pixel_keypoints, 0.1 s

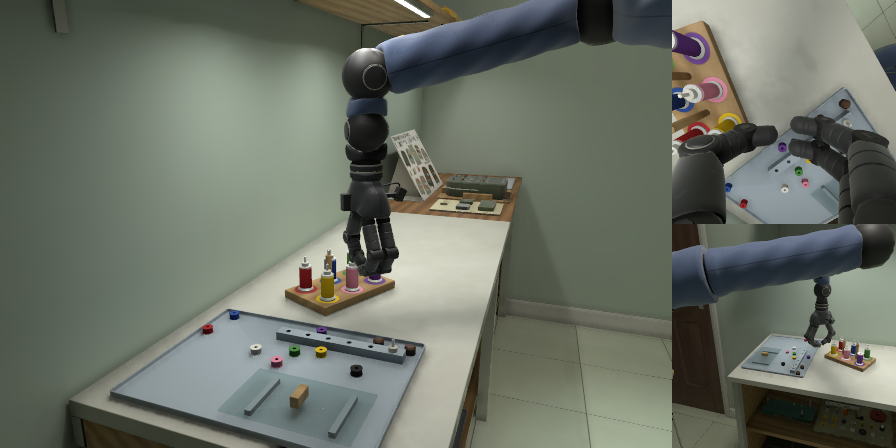R 58 88 952, 2 97 25, 40 22 -89, 13, tips 0 -19 159, 15 16 160, -15 17 160. Base. Camera 450, -1 -97 -26

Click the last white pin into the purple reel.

R538493441533585446543594438t500500500i500500500m500500500 B500500500
